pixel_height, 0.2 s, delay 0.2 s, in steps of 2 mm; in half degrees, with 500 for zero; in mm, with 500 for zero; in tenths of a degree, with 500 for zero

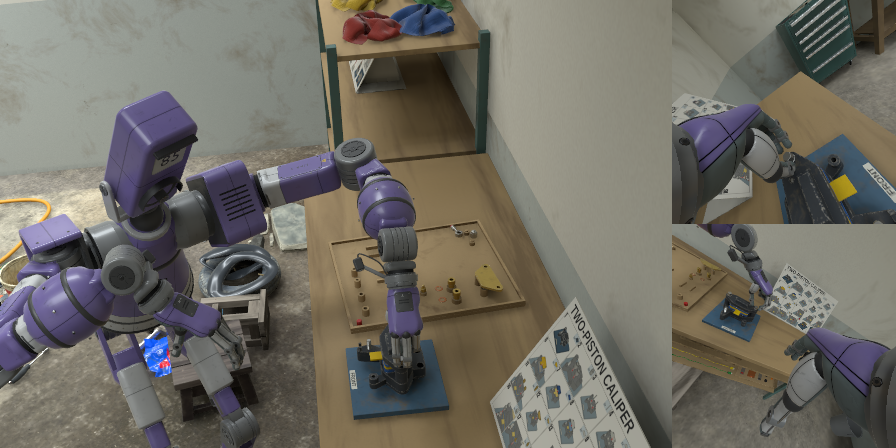R -298 925 1004, 1 100 0, 99 0 -14, 96, tips 15 -12 123, 21 106 124, 4 106 125, -13 107 122. L 50 1068 1120, 1 100 -6, -6 6 100, 20, tips 16 -30 124, 24 -65 125, 6 -65 125, -10 -40 63. Base. Camera 2014, -4 55 83, 100 7 0

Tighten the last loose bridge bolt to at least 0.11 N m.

R207352545 L399355473500428500499t500500500i500500500m500500500r500500503 B500500500
